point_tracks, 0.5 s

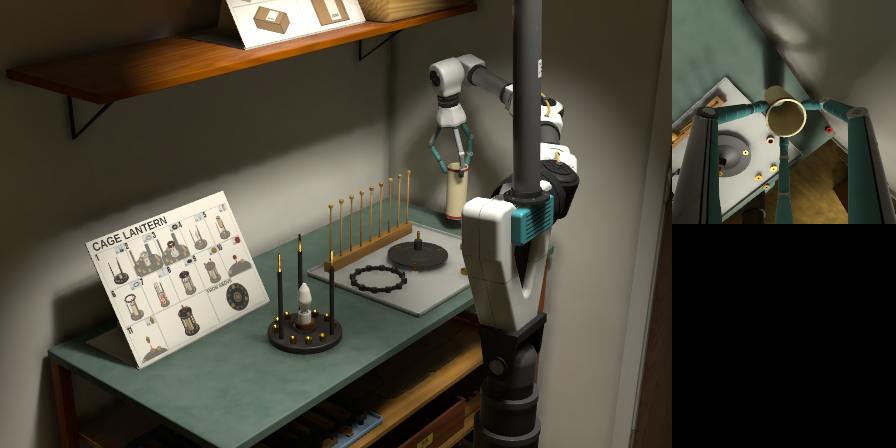R 350 -157 2767, 17 88 45, 93 0 -36, 56, tips 0 -33 199, 31 18 199, -29 17 200. Base. Camera 1108, 0 -92 -38
0: (451.4, 130.5, 2.713)
1: (443.4, 168.8, 2.781)
2: (469.0, 168.4, 2.754)
3: (0.000, -0.033, 0.199)
4: (0.031, 0.018, 0.199)
5: (-0.029, 0.017, 0.200)
base: (0.000, 0.000, 0.000)

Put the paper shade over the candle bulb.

0: (436.1, 129.0, 2.579)
1: (427.9, 170.3, 2.637)
2: (450.1, 168.1, 2.633)
3: (0.000, -0.028, 0.198)
4: (0.024, 0.013, 0.198)
5: (-0.023, 0.013, 0.198)
